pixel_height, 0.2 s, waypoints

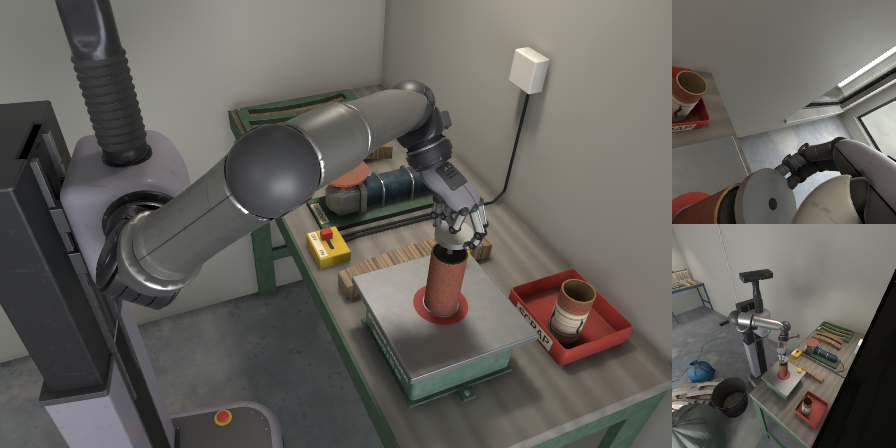R 177 532 620, 0 100 0, 69 0 -72, 49, tips 13 8 104, 20 70 105, 5 68 105, -8 36 47. Base. Camera 803, 0 64 77, 100 0 0

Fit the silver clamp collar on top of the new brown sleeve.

R452232268500500500485t501516498i499494500m500491498r500500500 B500500500
